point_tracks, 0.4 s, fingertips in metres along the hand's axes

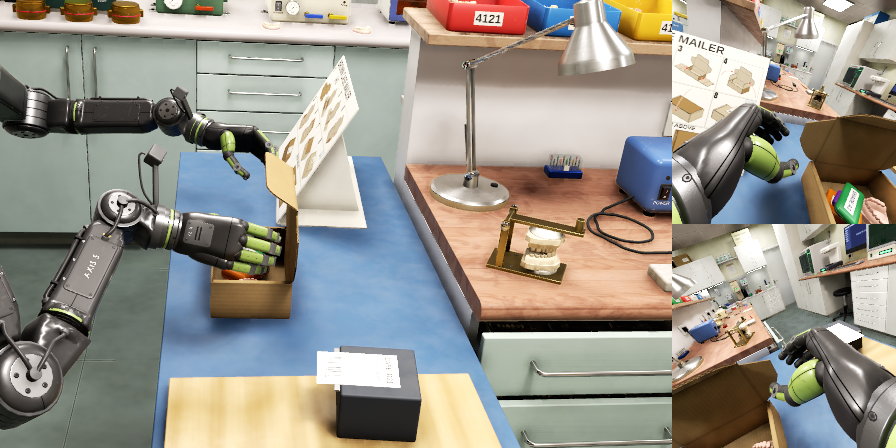R -119 25 1314, 56 18 81, 81 12 -58, 38, tips 15 20 124, 21 73 126, 4 74 126, -13 74 121, -28 76 109. L -154 -109 1661, 45 79 -41, -89 37 -27, 39, tips 15 -20 124, 21 -73 126, 4 -74 126, -13 -74 122, -28 -76 109. Base. Camera 778, 8 -90 -43
0: (206.3, 224.9, 1.217)
1: (244.8, 236.5, 1.331)
2: (273.1, 241.4, 1.297)
3 thumb: (0.015, 0.020, 0.124)
4 index: (0.021, 0.073, 0.126)
5 middle: (0.004, 0.074, 0.126)
6 ring: (-0.013, 0.074, 0.121)
7 little: (-0.028, 0.076, 0.109)
10: (232.3, 121.8, 1.710)
11: (243.0, 172.6, 1.653)
12: (270.4, 162.1, 1.668)
13 thumb: (0.015, -0.020, 0.124)
14 index: (0.021, -0.073, 0.126)
15 middle: (0.004, -0.074, 0.126)
16 ring: (-0.013, -0.074, 0.122)
17 little: (-0.028, -0.076, 0.109)
base: (0.000, 0.000, 0.000)

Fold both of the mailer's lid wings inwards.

0: (222.3, 246.3, 1.205)
1: (258.8, 247.8, 1.321)
2: (287.4, 257.6, 1.289)
6 ring: (-0.013, 0.075, 0.121)
7 little: (-0.028, 0.077, 0.109)
10: (236.6, 124.8, 1.708)
11: (256.2, 169.8, 1.643)
12: (280.9, 161.3, 1.675)
13 thumb: (0.015, -0.019, 0.124)
14 index: (0.020, -0.074, 0.126)
16 ring: (-0.013, -0.074, 0.121)
